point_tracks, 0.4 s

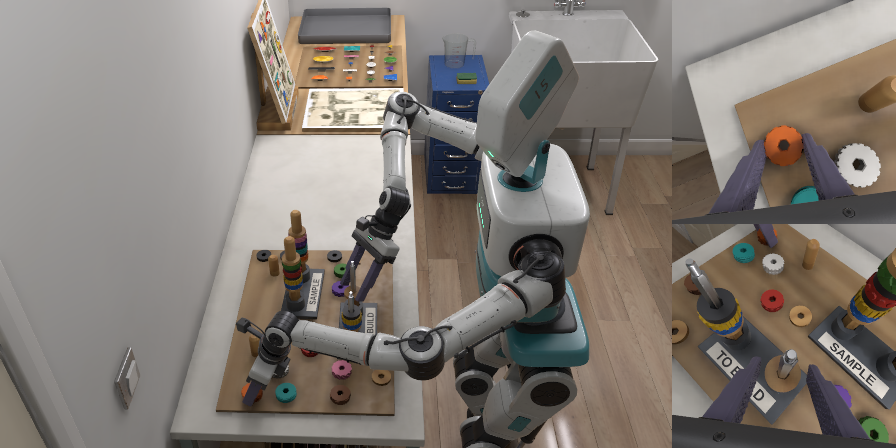R 45 167 1764, -39 86 33, -53 -50 68, 61. L -196 396 1622, -32 67 67, 30 -60 74, 48. Base. Camera 1335, -4 -78 -62
0: (371.0, 248.3, 1.724)
1: (361.0, 296.7, 1.736)
2: (343.9, 279.0, 1.791)
10: (265.3, 362.7, 1.541)
11: (258.0, 378.5, 1.647)
12: (246.7, 401.0, 1.596)
base: (0.000, 0.000, 0.000)

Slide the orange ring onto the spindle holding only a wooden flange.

0: (377.2, 240.7, 1.728)
1: (367.2, 289.0, 1.741)
2: (350.0, 271.6, 1.796)
10: (268.1, 353.5, 1.533)
11: (259.9, 371.5, 1.635)
12: (250.1, 390.5, 1.591)
